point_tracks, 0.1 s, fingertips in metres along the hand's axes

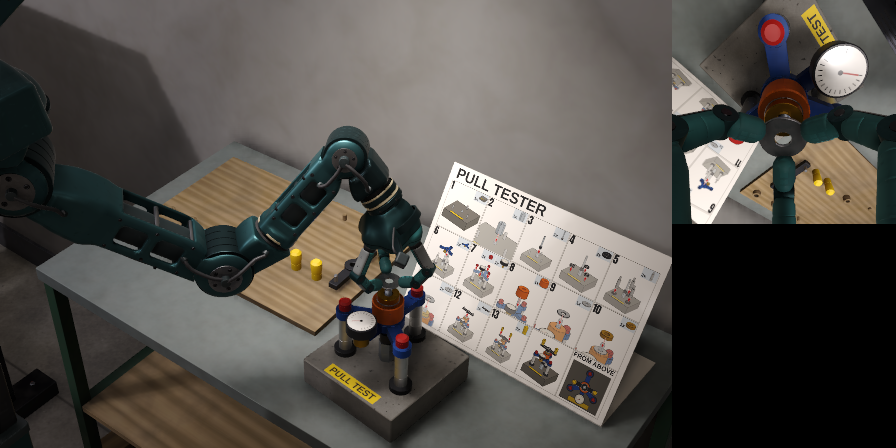R 84 94 1602, 1 79 61, -93 -22 30, 31, tips 0 -24 136, 20 12 136, -20 12 136. Base. Camera 1271, -1 -79 -61
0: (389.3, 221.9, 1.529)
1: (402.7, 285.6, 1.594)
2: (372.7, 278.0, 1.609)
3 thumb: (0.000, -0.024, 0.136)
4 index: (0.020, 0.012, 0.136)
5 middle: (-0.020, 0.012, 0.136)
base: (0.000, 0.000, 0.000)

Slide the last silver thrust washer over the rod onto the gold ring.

0: (389.1, 226.7, 1.535)
1: (398.2, 288.9, 1.602)
2: (376.8, 283.5, 1.613)
3 thumb: (0.000, -0.018, 0.132)
4 index: (0.010, 0.007, 0.130)
5 middle: (-0.011, 0.006, 0.130)
